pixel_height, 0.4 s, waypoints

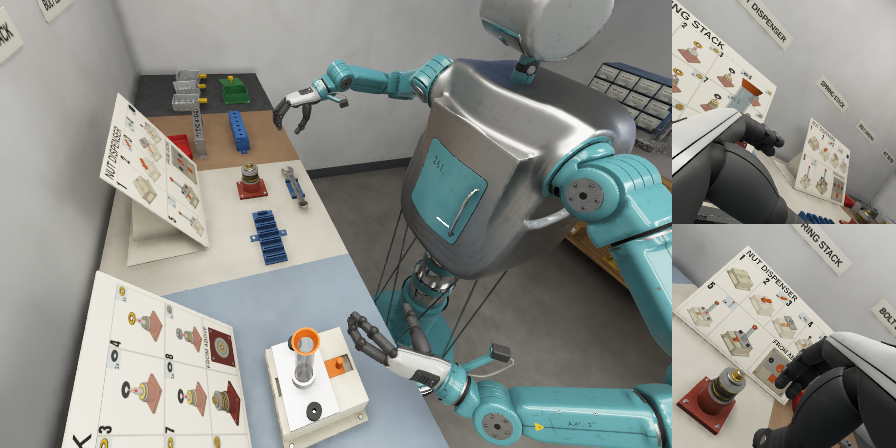R -106 446 892, -33 94 -13, -87 -35 -33, 45, tips 15 17 124, 21 77 125, 4 77 126. L 134 486 281, -38 6 92, 91 21 36, 96, tips 15 12 123, 21 -106 124, 4 -106 125. Base. Camera 641, 7 69 72, 100 -10 0

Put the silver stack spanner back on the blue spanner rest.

R287124203499500503499t500500500i500500500m500500500 L382313155 B500500500
